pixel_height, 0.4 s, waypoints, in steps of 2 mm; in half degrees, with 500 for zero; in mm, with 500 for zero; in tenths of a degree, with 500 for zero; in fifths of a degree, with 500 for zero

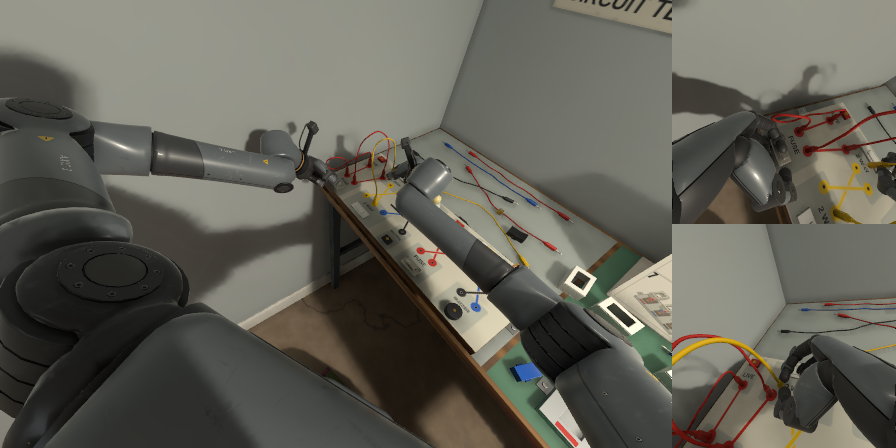R 169 500 582, -55 66 51, 77 16 62, 0, tips 17 34 108, 25 55 109, 6 45 63, -14 43 56. L 2 511 557, 80 59 -11, 27 -52 -81, 10, tips 17 -28 108, 26 -64 109, 6 -44 75, -13 -40 67. Base. Head 28 52. Camera 1393, 0 79 62, 100 0 0

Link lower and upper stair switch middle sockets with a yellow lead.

R392173444t502505498i499494496m500500501r500500500 L336180441500500500499t500501500i500499501m500500500r500500499
